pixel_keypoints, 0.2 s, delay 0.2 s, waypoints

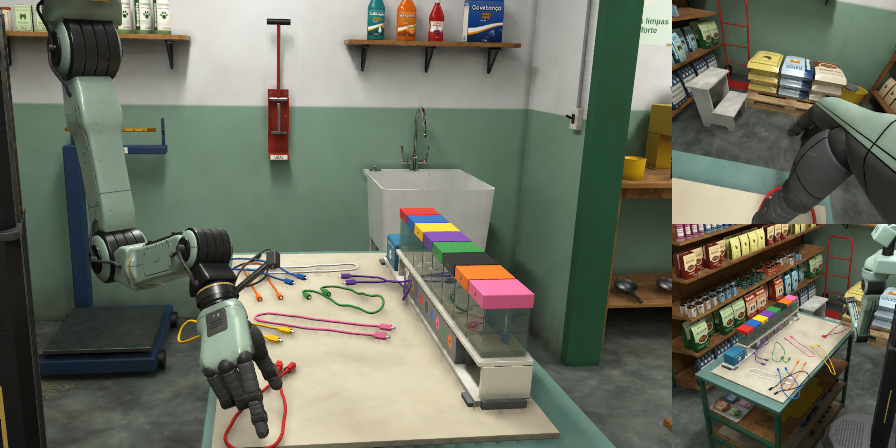R -101 266 993, 43 88 20, -6 24 -97, 82, tips 20 -13 147, 20 124 149, 7 52 90, -14 49 80. Base. Camera 595, 2 -97 -24

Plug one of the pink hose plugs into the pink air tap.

R419662534454739525446782552t500518502i500487501m500500500r500500500 B500500500
